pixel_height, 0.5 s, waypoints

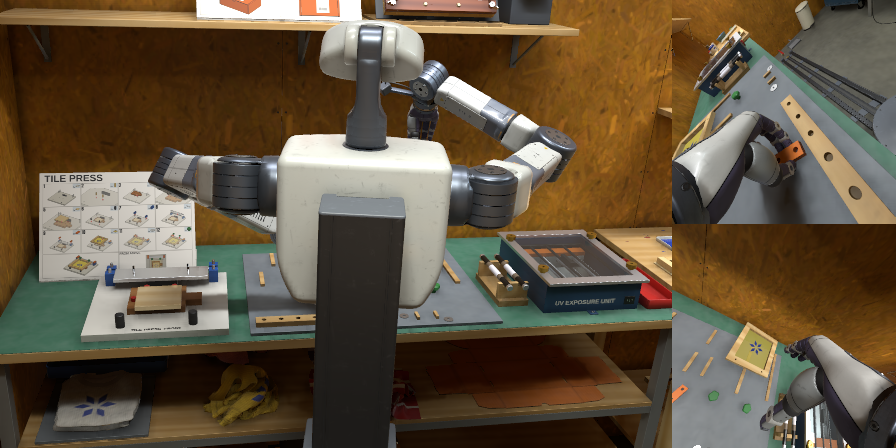R 216 463 1762, 0 100 0, 5 0 100, 96, tips 15 -12 123, 21 106 124, 4 106 125, -13 107 122, -28 104 102. L 9 844 1619, 0 100 0, -100 0 -6, 18, tips 15 -30 124, 23 -63 125, 6 -63 125, -10 -40 59, -21 -39 54. Base. Camera 869, 1 36 93, 100 -4 0

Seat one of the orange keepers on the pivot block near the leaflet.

L323294055500486500485t503474490i498514495m500513494r500499498l500498497
